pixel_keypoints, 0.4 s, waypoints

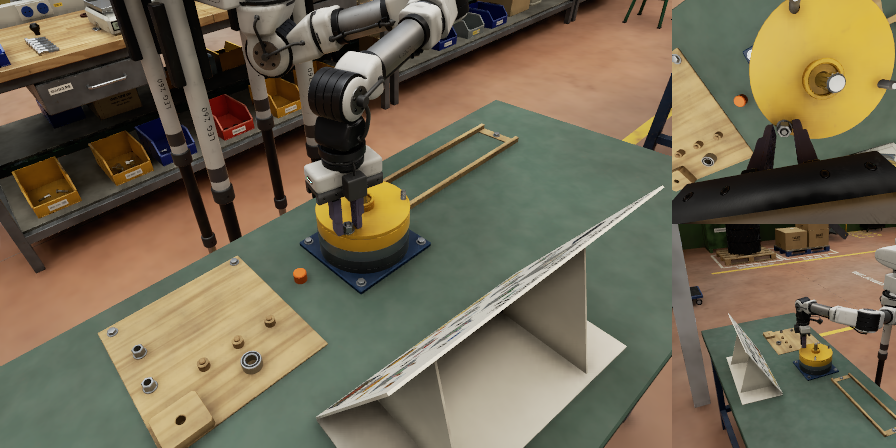R 19 -1 760, 7 77 63, 89 -34 31, 24. Base. Camera 591, -8 -77 -63

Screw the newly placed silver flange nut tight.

R506405501509510487512486513 B500500500
